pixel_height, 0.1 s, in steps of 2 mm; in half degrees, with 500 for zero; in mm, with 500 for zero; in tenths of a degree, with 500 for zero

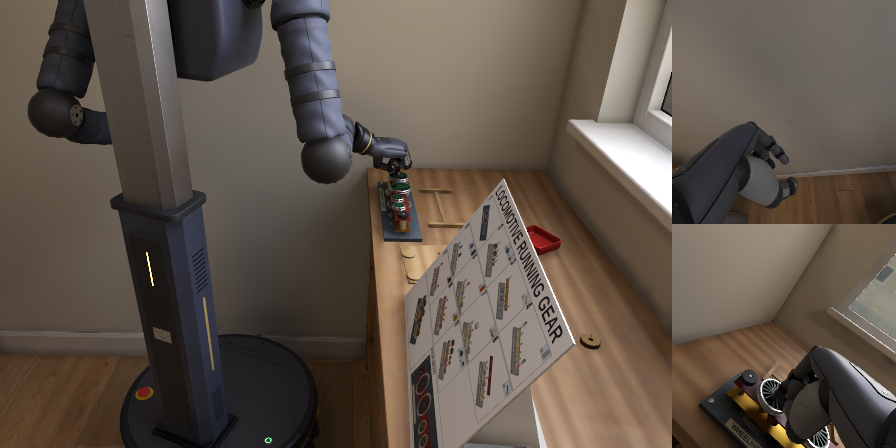R 166 586 1327, 32 93 19, 91 -36 21, 0, tips 21 44 80, 18 46 124, 6 44 74, -10 40 66, -22 39 60. L -519 669 1416, 1 100 0, 38 0 -92, 10, tips 15 -29 124, 15 -64 126, 6 -44 74, -10 -40 66, -22 -39 59. Base. Camera 1418, 0 49 87, 100 -1 0

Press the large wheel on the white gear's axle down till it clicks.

R397174412499500502500t500501500i500502500m500500500r500500500l500500500 L149184375500500500500t500500500i500500499m500500499r500500500l500500500
